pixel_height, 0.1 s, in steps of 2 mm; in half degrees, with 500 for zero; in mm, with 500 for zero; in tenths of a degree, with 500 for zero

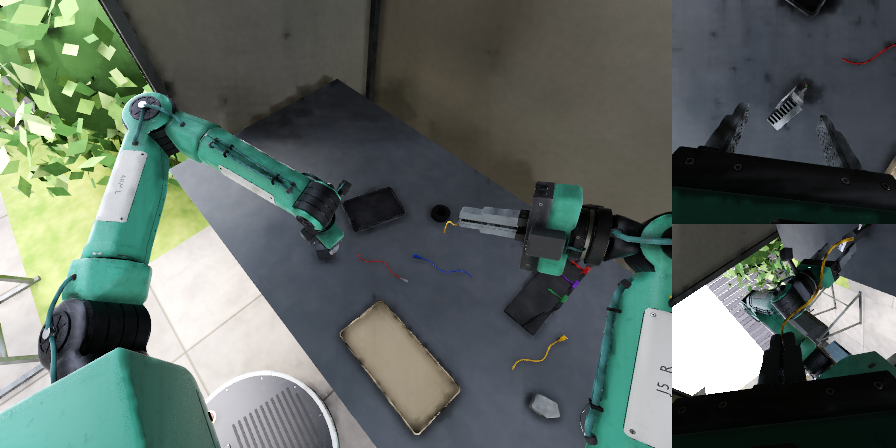R 183 376 243, -83 34 43, 12 88 -46, 3. L -57 666 377, -3 98 21, 67 18 -72, 74. Base. Camera 1573, -3 85 53, 100 3 0

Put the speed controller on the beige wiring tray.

R468216599500500500497 L321236454490516502500 B500500500
